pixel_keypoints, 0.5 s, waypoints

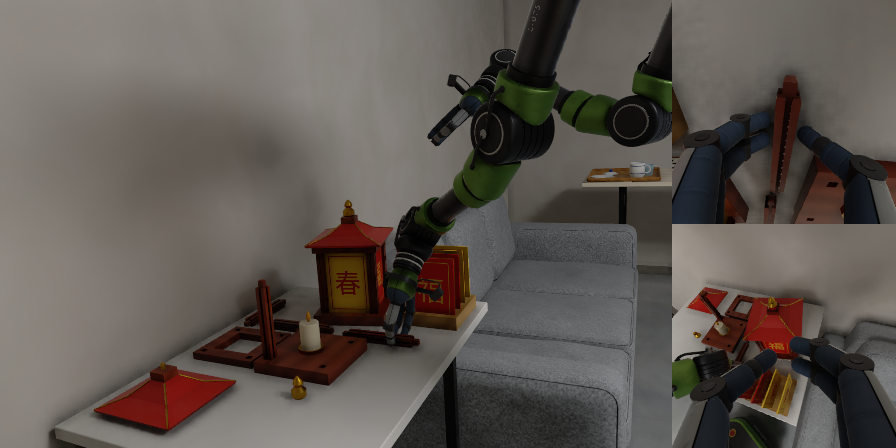R 239 -205 1355, -71 68 21, 10 -20 97, 13, tips 0 -16 145, 12 14 146, -12 14 146. L 126 236 1221, -11 95 28, -45 21 -87, 26, tips 0 22 145, 12 -21 146, -12 -21 147. Base. Camera 1299, -8 -98 -19

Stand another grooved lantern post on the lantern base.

R638315500600370497599369502t500500500i500500500m500500500 L566587500555670503561660497t500496501i500504501m500505500
